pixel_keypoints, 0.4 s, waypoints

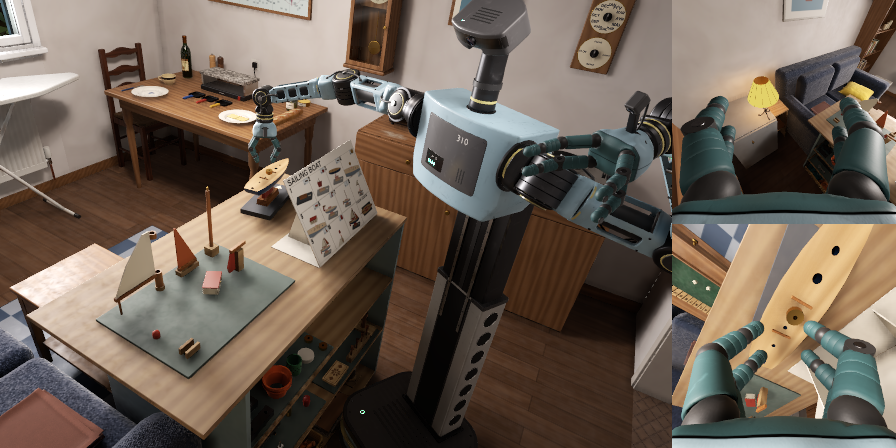R -259 -241 1700, -7 89 45, 98 -1 18, 40, tips 18 -28 131, 19 28 131, -19 28 131, -19 -28 131. L 324 -61 664, -89 42 -18, -40 -54 74, 112, tips 19 66 131, 19 -66 131, -19 -66 131, -19 66 131. Base. Camera 924, 8 -84 -54

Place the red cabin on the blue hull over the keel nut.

R427349497422399495435397501t500500500i500500500m500500499r500500500 L791386500693404500764470500
